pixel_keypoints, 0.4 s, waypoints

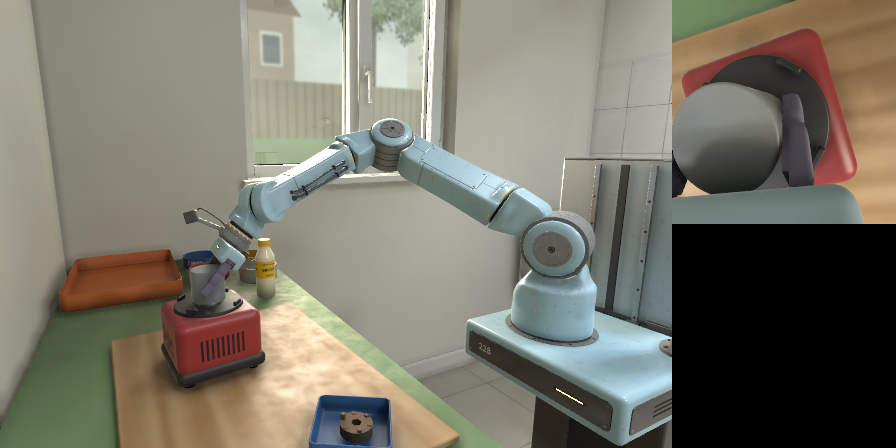R -264 108 806, -60 78 -16, -44 -16 89, 61. Base. Camera 1277, -1 -98 -18

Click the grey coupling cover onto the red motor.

R404522502368602508363585497
